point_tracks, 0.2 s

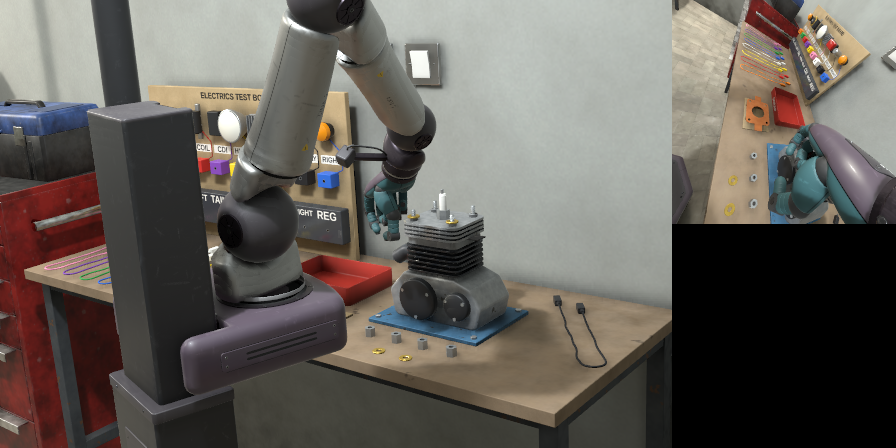R 81 26 1611, 8 96 26, -33 -22 92, 20, tips 17 22 106, 17 72 107, 7 44 74, -10 40 66, -21 39 60. Base. Camera 1451, -7 -96 -26
0: (377.9, 169.1, 1.580)
1: (387.0, 241.0, 1.593)
2: (378.2, 235.5, 1.630)
3: (0.017, 0.022, 0.106)
4: (0.017, 0.072, 0.107)
5: (0.007, 0.044, 0.074)
6: (-0.010, 0.040, 0.066)
7: (-0.021, 0.039, 0.060)
base: (0.000, 0.000, 0.000)

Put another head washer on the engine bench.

0: (403.9, 147.8, 1.597)
1: (407.7, 219.7, 1.609)
2: (407.0, 213.5, 1.648)
3: (0.017, 0.022, 0.107)
6: (-0.010, 0.041, 0.066)
